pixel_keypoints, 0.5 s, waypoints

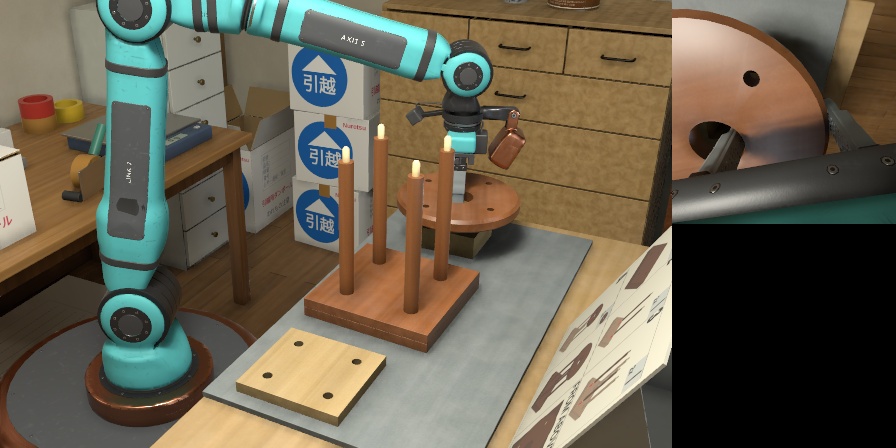R 219 -60 1418, 1 89 45, 14 -45 88, 81. Camera 659, -1 -90 -45

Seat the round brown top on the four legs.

R629181422621300425627279422
